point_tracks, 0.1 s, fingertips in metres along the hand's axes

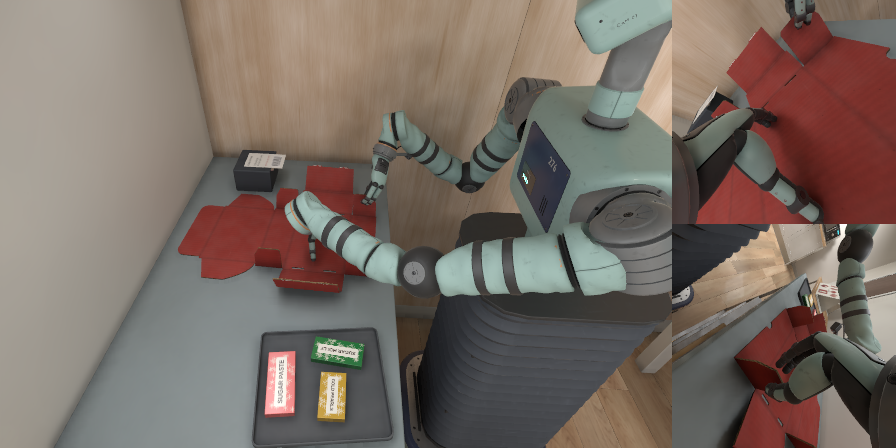R 85 -73 1080, -42 65 63, -11 65 -75, 24, tips 13 21 104, 17 57 105, 4 58 105. L -59 49 1031, -2 77 64, 3 64 -77, 81, tips 13 25 95, 17 -104 95, 2 -105 94. Base. Camera 720, 2 -75 -66
0: (388.2, 163.3, 1.005)
1: (366.3, 191.4, 1.096)
2: (365.5, 201.2, 1.063)
3 thumb: (0.013, 0.021, 0.104)
4 index: (0.017, 0.057, 0.105)
5 middle: (0.004, 0.058, 0.105)
10: (311.9, 205.0, 0.954)
11: (312.4, 255.2, 0.993)
12: (312.7, 229.1, 1.070)
13 thumb: (0.013, 0.025, 0.095)
14 index: (0.017, -0.104, 0.095)
15 middle: (0.002, -0.105, 0.094)
base: (0.000, 0.000, 0.000)

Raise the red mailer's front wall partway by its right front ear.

0: (387.3, 166.7, 1.011)
1: (365.7, 195.2, 1.101)
2: (365.0, 203.3, 1.073)
3 thumb: (0.013, 0.024, 0.103)
4 index: (0.018, 0.055, 0.105)
5 middle: (0.004, 0.057, 0.105)
10: (312.2, 208.2, 0.964)
11: (312.7, 258.3, 0.998)
12: (313.4, 232.8, 1.077)
13 thumb: (0.013, 0.025, 0.094)
15 middle: (0.003, -0.104, 0.096)
